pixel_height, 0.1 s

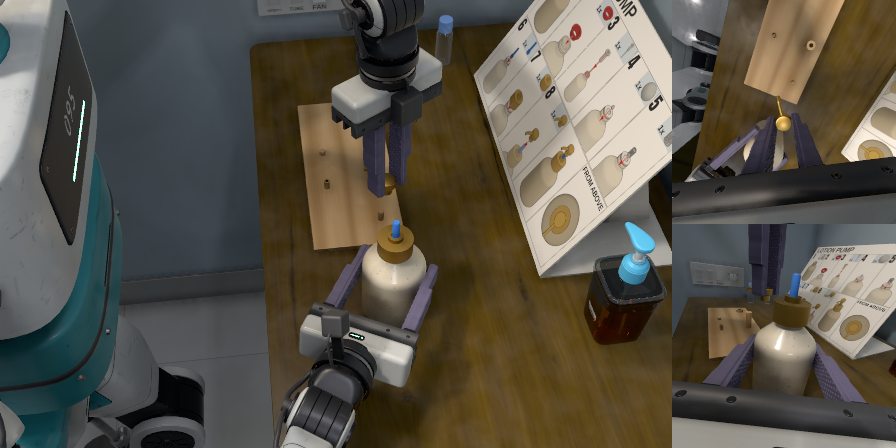R 61 855 648, 36 17 92, 93 0 -37, 79. L 51 787 736, 2 100 -5, 80 1 60, 24. Base. Camera 926, -1 76 64, 100 2 0

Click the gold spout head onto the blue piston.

R396266071500500500494 L389173179501464502494 B500500500
